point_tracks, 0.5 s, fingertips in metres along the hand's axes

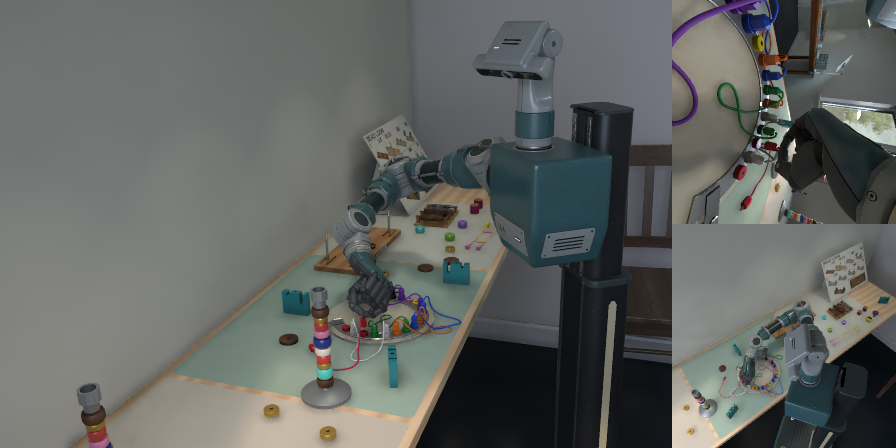R 55 197 1426, -38 84 -38, 83 13 -54, 0, tips 18 39 107, 19 50 109, 7 45 62, -10 44 56, -22 42 51. Base. Camera 699, -6 -95 -32
0: (381.2, 266.8, 1.471)
1: (356.9, 315.3, 1.431)
2: (365.0, 317.3, 1.420)
3 thumb: (0.018, 0.039, 0.107)
4 index: (0.019, 0.050, 0.109)
5 middle: (0.007, 0.045, 0.062)
6 ring: (-0.010, 0.044, 0.056)
7 little: (-0.022, 0.042, 0.051)
base: (0.000, 0.000, 0.000)

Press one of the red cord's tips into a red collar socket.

0: (380.9, 270.4, 1.473)
1: (356.6, 319.0, 1.433)
2: (364.7, 321.0, 1.422)
3 thumb: (0.019, 0.051, 0.099)
4 index: (0.022, 0.037, 0.099)
6 ring: (-0.011, 0.043, 0.055)
